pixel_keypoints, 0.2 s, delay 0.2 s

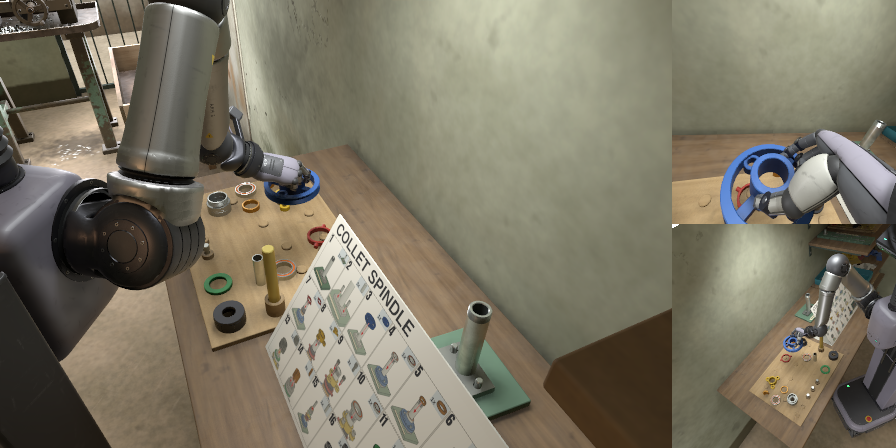R -86 -88 948, 13 25 96, 98 12 -17, 31, tips 13 7 105, 14 64 105, 6 38 52, -9 36 47. Base. Camera 730, -1 -78 -62

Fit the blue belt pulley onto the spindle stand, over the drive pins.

R470379440494421437507432424t504528495i502473491m500500501r500500501 B500500500
